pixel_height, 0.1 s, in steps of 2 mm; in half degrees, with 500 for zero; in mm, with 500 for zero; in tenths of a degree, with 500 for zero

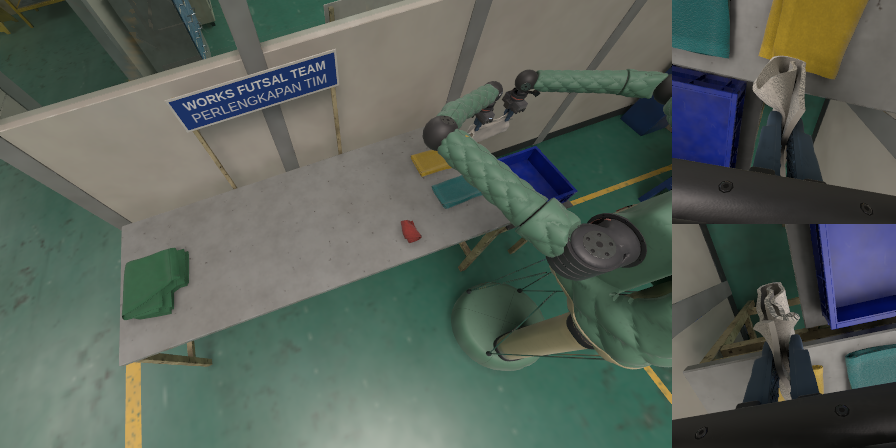R 761 1136 1163, -1 100 0, 32 0 -95, 11. L 601 1135 1108, 0 100 0, -32 0 95, 7. Base. Camera 2160, -8 88 46, 100 9 0

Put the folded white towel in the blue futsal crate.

R511113511500500499495 L481123511500500500497 B500500500
